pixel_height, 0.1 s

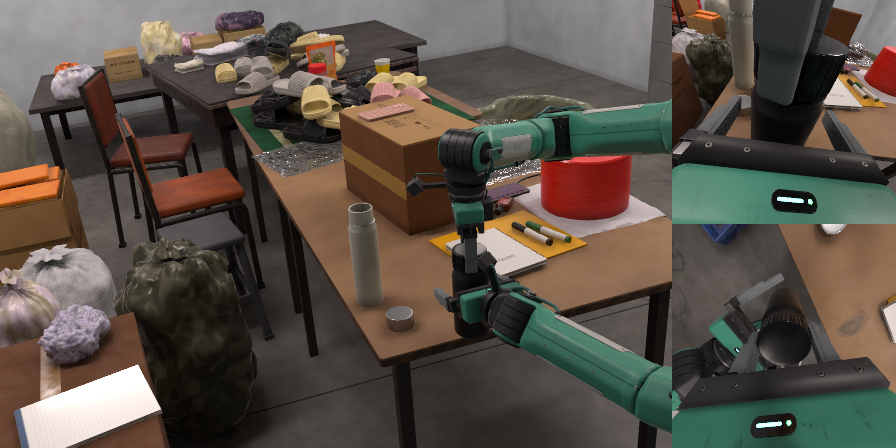R 174 651 1198, 0 100 0, 5 0 100, 62. L 173 724 1213, -25 22 94, 97 -1 26, 110. Camera 870, -5 42 91, 99 11 0

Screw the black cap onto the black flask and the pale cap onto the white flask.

R465253220500500500491 L468287148499498500500
